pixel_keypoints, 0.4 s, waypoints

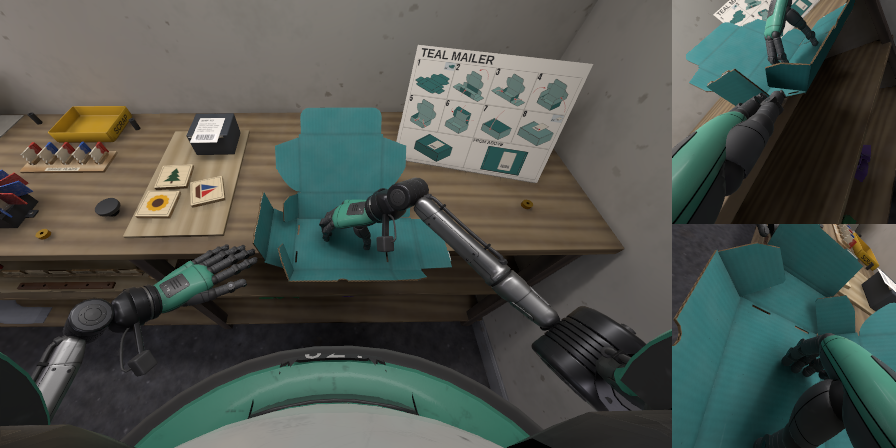R 25 41 655, -1 56 83, -96 -24 15, 83, tips 15 -4 124, 21 95 125, 5 93 124, -12 97 122, -28 97 106. L -245 151 580, 20 38 90, -67 72 -15, 31, tips 56 -104 74, 28 -146 94, 5 -153 102, -18 -145 98, -40 -123 85. Base. Head -1 55. Camera 1438, 0 -57 -82

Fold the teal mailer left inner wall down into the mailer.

R512485519529535516492521514t500502501i500500500m499502501r500500500 L337539452381563473393537460t500500500i499501502m500500500r500500499l500500500 B500500500
